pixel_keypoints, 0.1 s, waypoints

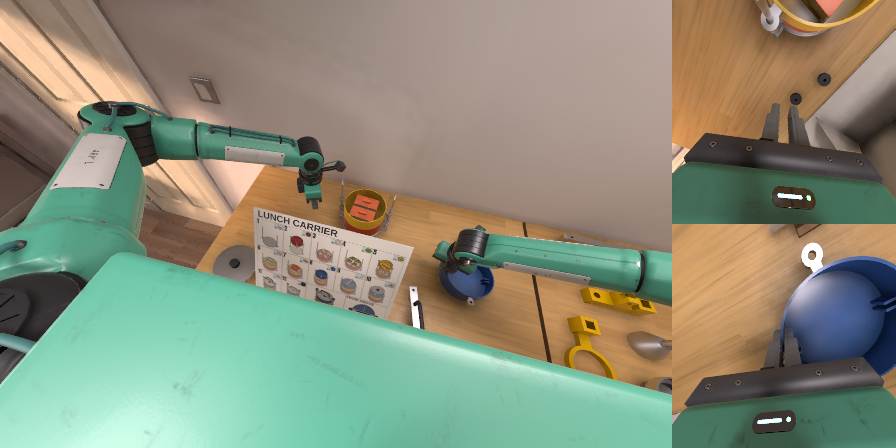R 364 136 751, 11 38 92, 84 46 -30, 3. L -73 -70 767, 0 54 84, 13 83 -54, 13. Base. Camera 740, 0 -54 -84

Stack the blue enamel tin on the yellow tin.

R623539475606552477610556481 L475431500478474500478463500 B500499500
